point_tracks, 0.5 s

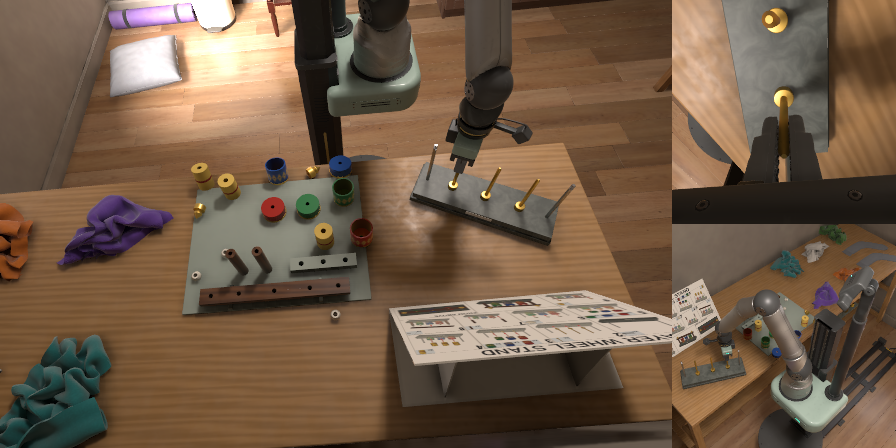R 275 -130 855, 7 47 88, -41 82 -40, 7. Base. Camera 833, -6 -47 -88
0: (472.8, 126.7, 0.749)
1: (461.3, 159.4, 0.861)
2: (457.8, 168.8, 0.849)
base: (0.000, 0.000, 0.000)

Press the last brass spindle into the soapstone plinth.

0: (472.5, 127.8, 0.752)
1: (460.6, 161.5, 0.862)
2: (458.1, 168.4, 0.853)
